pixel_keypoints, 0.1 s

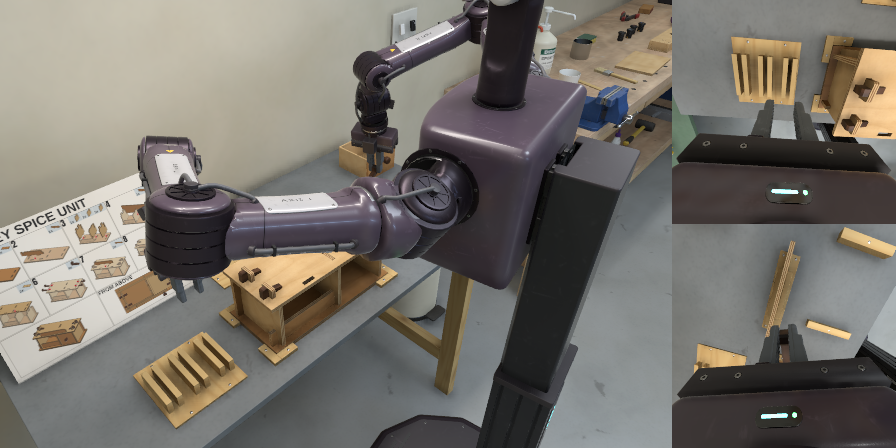R 105 -153 1400, 8 69 72, 91 23 -33, 11. L -276 125 994, 1 80 60, 72 -42 55, 26. Base. Camera 901, -1 -80 -60

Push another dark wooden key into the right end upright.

R532368469531423469538426470 L342523500364589500343606500 B500500500
